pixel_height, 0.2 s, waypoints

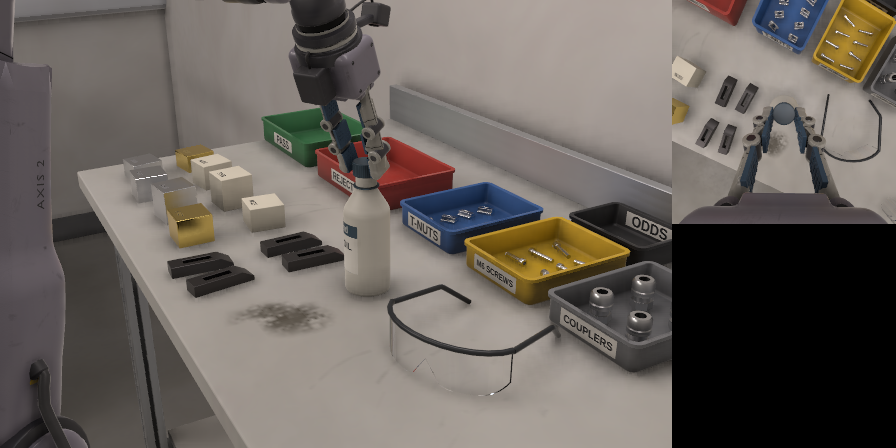R 20 276 836, 22 93 29, 80 0 -60, 28. Camera 443, -1 39 92, 100 3 0

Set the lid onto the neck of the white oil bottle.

R361161161500500500517
